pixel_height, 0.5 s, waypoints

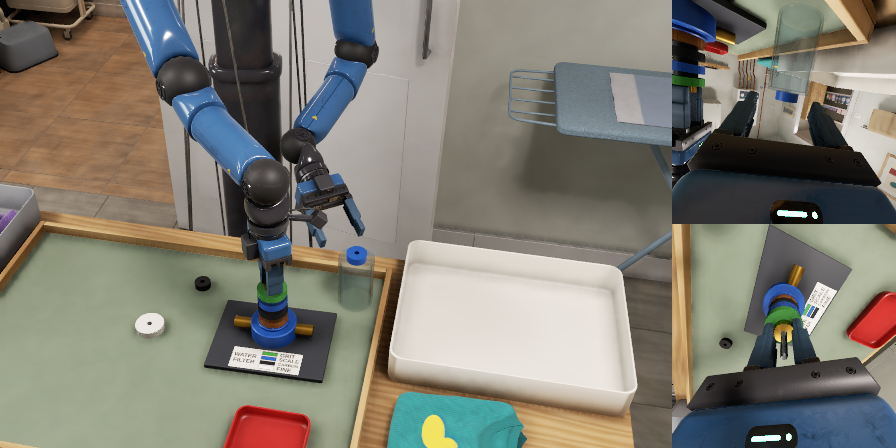R -103 979 1022, 0 100 0, 40 0 -92, 25. L 22 991 1173, 40 34 -85, 91 0 43, 72. Base. Camera 1134, 1 64 77, 100 -1 0

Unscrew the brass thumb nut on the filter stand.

R271280156500373500475 L305244132500536500500 B500500500
